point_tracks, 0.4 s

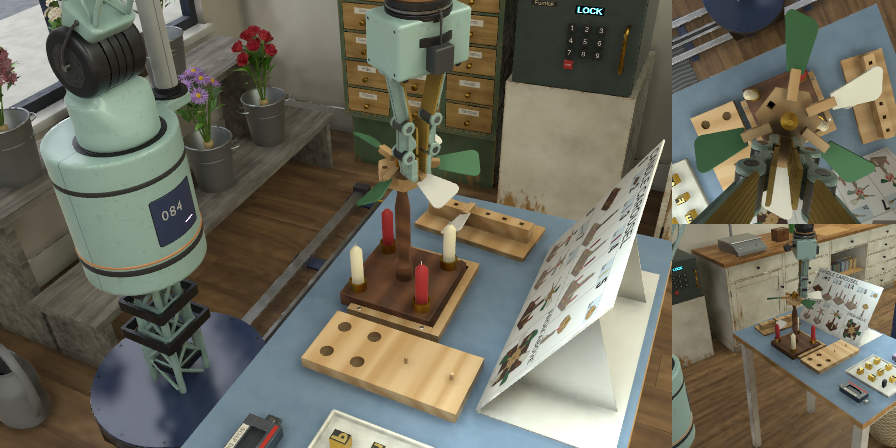R 122 -93 1056, 6 80 60, 86 -34 38, 11. Camera 1666, -7 -81 -58
0: (415.9, 89.9, 0.984)
1: (406.5, 164.8, 1.051)
2: (422.9, 158.6, 1.062)

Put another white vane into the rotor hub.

0: (415.9, 89.8, 0.984)
1: (402.5, 166.3, 1.048)
2: (426.9, 157.1, 1.065)
